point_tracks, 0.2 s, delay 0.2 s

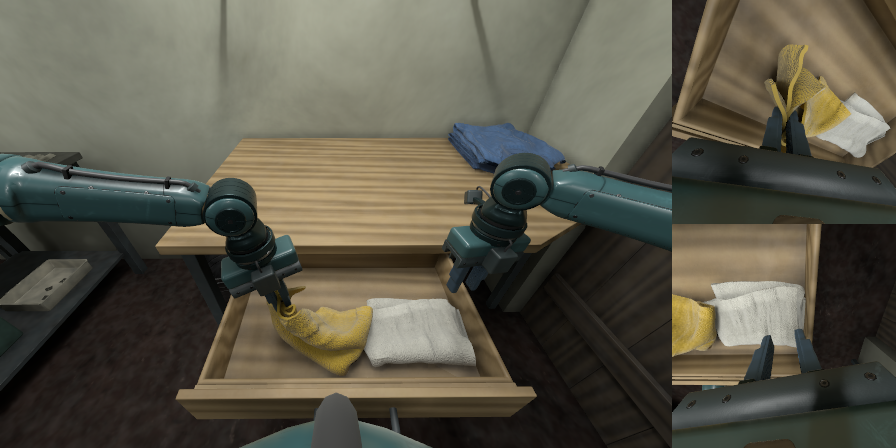R 231 108 460, -5 79 62, 98 -8 18, 29. L -99 139 456, 18 78 61, 91 -36 19, 8. Base. Head 0 38. Camera 1181, 0 -79 -62
0: (490.3, 231.9, 0.386)
1: (450.0, 284.0, 0.455)
2: (473.9, 280.7, 0.464)
10: (255.9, 253.5, 0.383)
11: (287.5, 297.1, 0.459)
12: (272.9, 303.5, 0.453)
base: (0.000, 0.000, 0.000)
head: (0.002, 0.663)

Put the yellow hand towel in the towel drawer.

0: (490.4, 232.0, 0.386)
1: (450.0, 284.0, 0.456)
2: (474.0, 280.7, 0.464)
10: (239.1, 265.5, 0.396)
11: (274.2, 306.6, 0.469)
12: (260.9, 310.9, 0.468)
